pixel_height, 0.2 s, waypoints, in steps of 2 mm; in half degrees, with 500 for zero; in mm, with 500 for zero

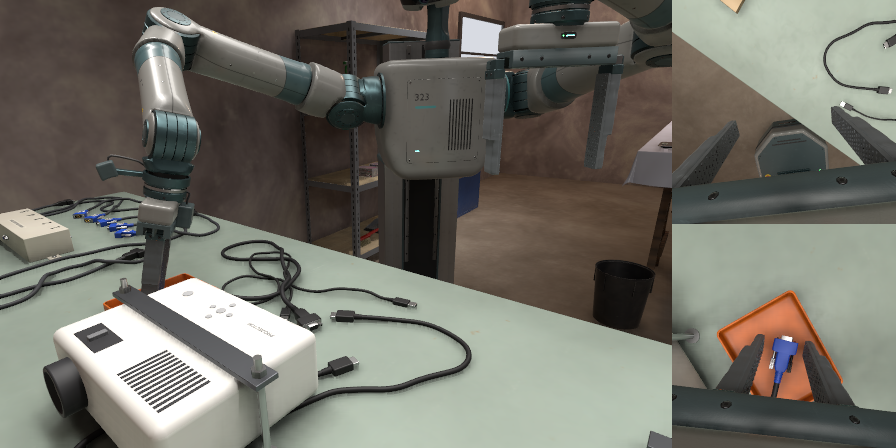R -316 308 635, -25 97 -6, -20 1 98, 54. L 272 101 560, 0 100 0, -100 0 -7, 128. Camera 1137, -1 30 95, 100 4 0

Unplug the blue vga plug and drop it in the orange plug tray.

R150268435500500500501 L542161518500500500500
